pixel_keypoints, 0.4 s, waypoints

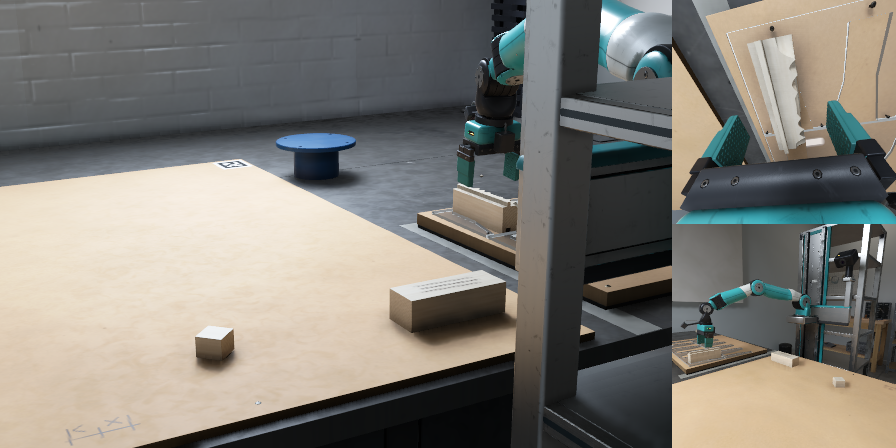R 288 -92 1703, -3 93 37, 90 -14 42, 94. Camera 481, -1 -96 -28

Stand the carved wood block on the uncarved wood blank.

R656379508624475510674464510
